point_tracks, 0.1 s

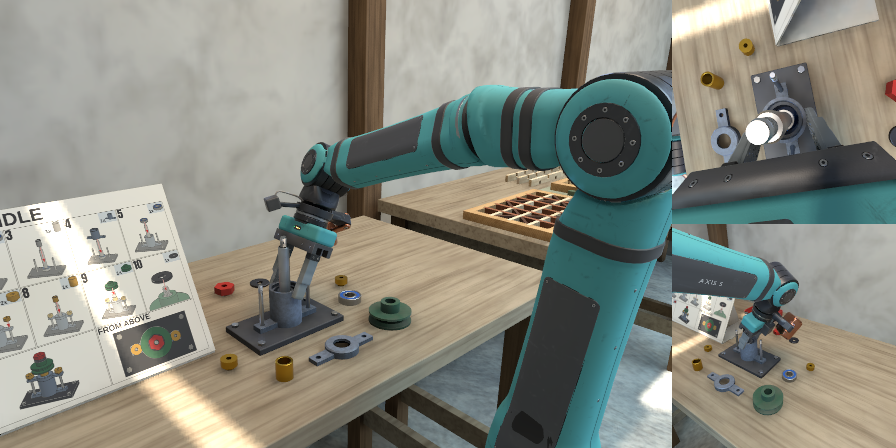R -88 112 991, -34 94 -2, -67 -23 71, 58. Base. Camera 489, 0 -95 -31
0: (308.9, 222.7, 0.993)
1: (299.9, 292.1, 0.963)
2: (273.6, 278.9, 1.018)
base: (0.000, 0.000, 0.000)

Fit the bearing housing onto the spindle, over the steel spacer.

0: (308.6, 224.3, 0.994)
1: (303.3, 295.4, 0.957)
2: (270.3, 278.8, 1.026)
